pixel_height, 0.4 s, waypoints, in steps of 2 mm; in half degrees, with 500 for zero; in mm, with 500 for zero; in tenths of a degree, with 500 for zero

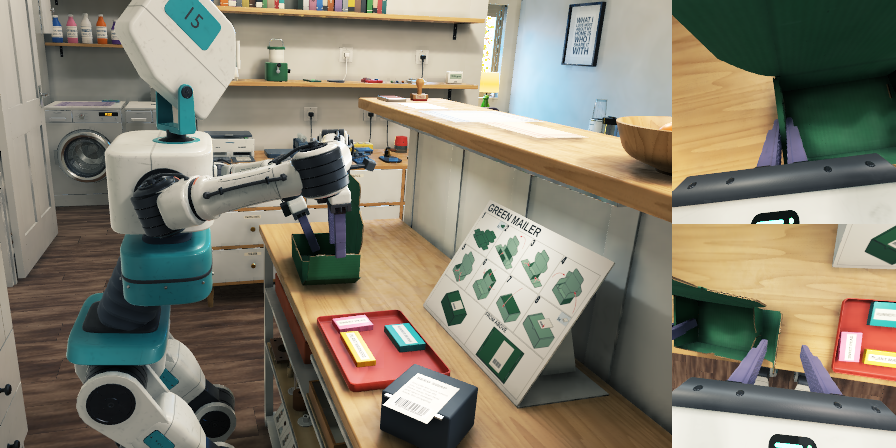R 18 459 1319, 7 98 17, 20 16 -97, 62. L -46 569 1623, 38 92 8, 19 1 -98, 9. Base. Camera 1400, 1 29 96, 100 -3 0

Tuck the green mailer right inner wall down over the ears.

R340253468505501500500 L313246414500500500491
